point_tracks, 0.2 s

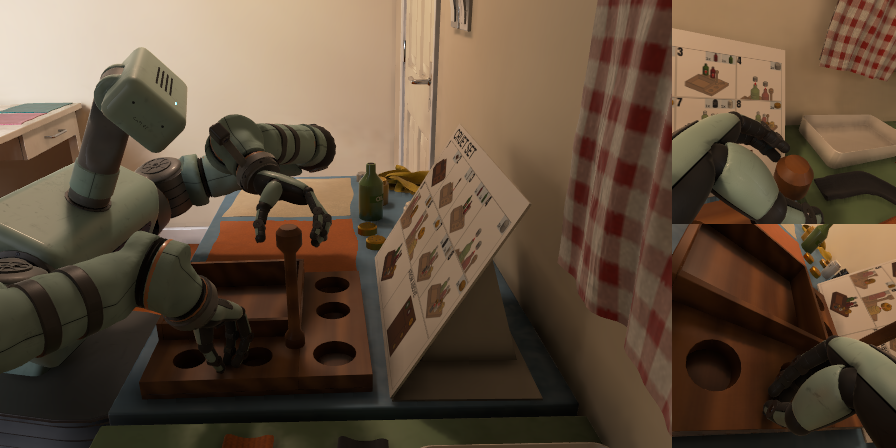R -145 181 754, 2 93 37, 56 -32 77, 5, tips 13 31 103, 18 48 104, 4 50 104. L -62 14 752, -3 81 -59, -100 1 5, 58, tips 13 -4 105, 18 -74 105, 3 -75 105. Base. Camera 482, -2 -93 -37
0: (214.7, 279.3, 0.709)
1: (217.1, 366.0, 0.744)
2: (230.5, 356.5, 0.763)
3: (0.013, 0.031, 0.103)
4: (0.018, 0.048, 0.104)
5: (0.004, 0.050, 0.104)
10: (293.5, 165.1, 0.823)
11: (257.7, 233.9, 0.754)
12: (317.0, 233.6, 0.750)
13: (0.013, -0.004, 0.105)
14: (0.018, -0.074, 0.105)
15: (0.003, -0.075, 0.105)
base: (0.000, 0.000, 0.000)

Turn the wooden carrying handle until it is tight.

0: (215.4, 283.7, 0.711)
1: (216.3, 371.0, 0.743)
2: (232.2, 359.6, 0.766)
3: (0.012, 0.029, 0.104)
4: (0.018, 0.050, 0.105)
5: (0.004, 0.051, 0.105)
10: (294.4, 169.6, 0.829)
11: (258.1, 235.2, 0.754)
12: (317.2, 235.2, 0.751)
14: (0.018, -0.075, 0.105)
base: (0.000, 0.000, 0.001)
